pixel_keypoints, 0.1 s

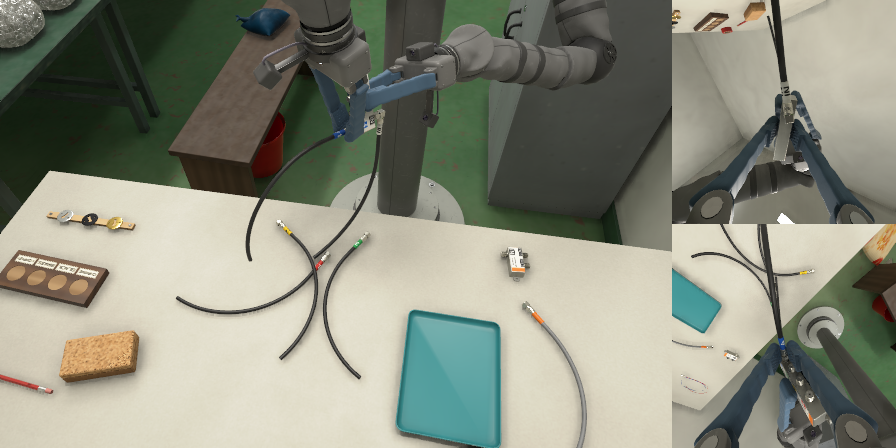R 18 -147 738, 16 52 84, -65 -58 49, 10. L 41 -192 743, -76 43 -48, 62 28 -73, 16. Camera 753, -4 -62 -78

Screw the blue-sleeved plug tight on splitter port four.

R498260500515359503507349497 L576277508527308515519312502
